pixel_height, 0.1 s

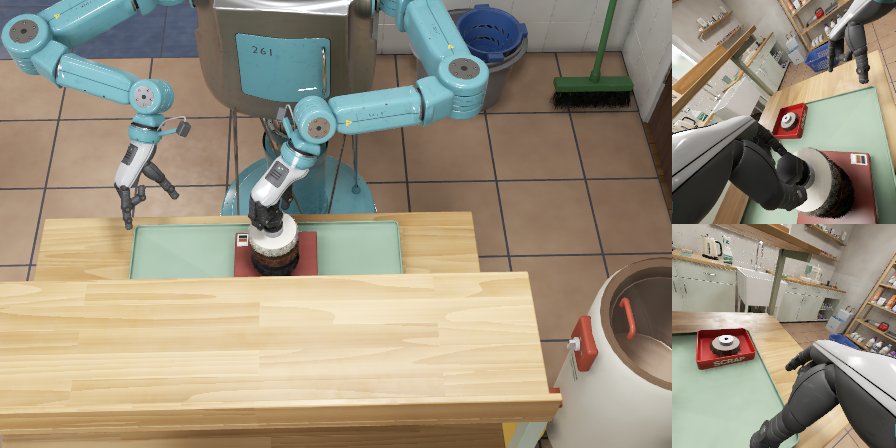R -351 1433 1028, 28 91 -31, -74 0 -67, 66, tips 15 -8 124, 15 101 125, 6 43 74. L -106 1379 978, 1 100 0, 69 -1 73, 32, tips 15 -14 124, 15 -79 126, 6 -44 74. Base. Camera 1572, 1 82 57, 100 -1 0

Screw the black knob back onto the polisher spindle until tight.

R150208139t500500501i500500501m500500500 L271214193500447501500t500500500i500500500m500500499 B500500500
